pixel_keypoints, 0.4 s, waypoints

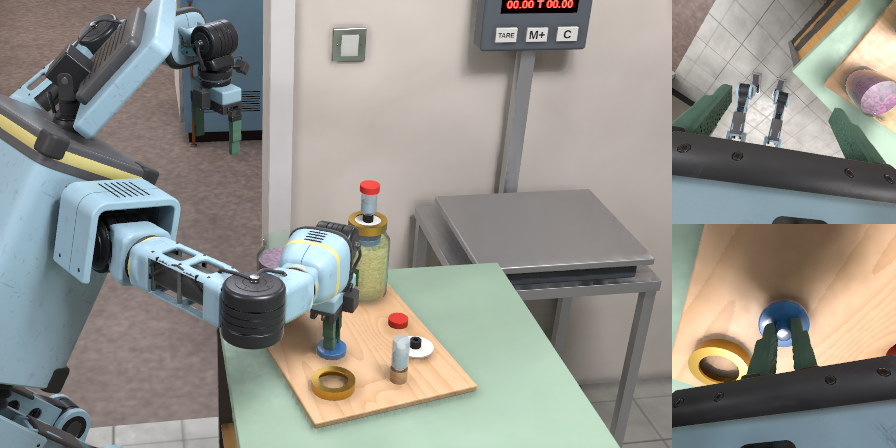R -8 217 1874, -3 89 46, 37 -42 83, 17. L -244 -175 2039, -4 89 46, 67 37 -64, 110. Base. Camera 1103, 4 -89 -46

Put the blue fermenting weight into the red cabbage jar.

R495491474490581479494573472 L379288500 B500500500
